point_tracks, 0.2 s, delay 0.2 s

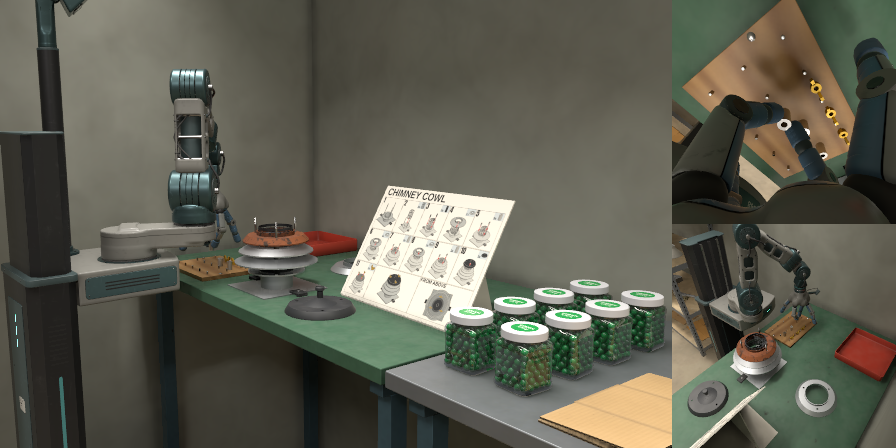R -370 54 2071, 1 99 13, 73 8 -68, 9, tips 0 -13 157, 97 0 156, 0 15 157, -98 0 156. Base. Camera 437, -1 -99 -15
0: (208.8, 200.8, 2.055)
1: (207.3, 240.6, 2.081)
2: (213.2, 241.5, 2.061)
3: (0.000, -0.013, 0.157)
4: (0.097, 0.000, 0.156)
5: (0.000, 0.015, 0.157)
6: (-0.098, 0.000, 0.156)
base: (0.000, 0.000, 0.000)

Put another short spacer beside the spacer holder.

0: (208.6, 213.2, 2.064)
1: (208.1, 252.7, 2.088)
2: (212.1, 253.5, 2.074)
3: (0.000, -0.007, 0.154)
5: (0.000, 0.004, 0.151)
